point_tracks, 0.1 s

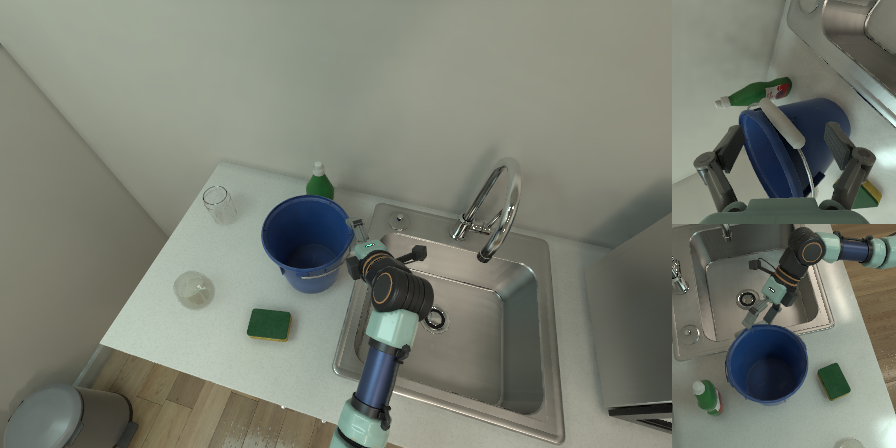R 43 42 700, -25 -28 93, 19 92 33, 96. Camera 792, 0 -55 -84
0: (374.0, 263.9, 0.588)
1: (349.7, 217.6, 0.680)
2: (358.8, 265.2, 0.719)

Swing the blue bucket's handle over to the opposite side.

0: (369.6, 263.1, 0.600)
1: (347.2, 213.6, 0.683)
2: (354.6, 259.3, 0.731)
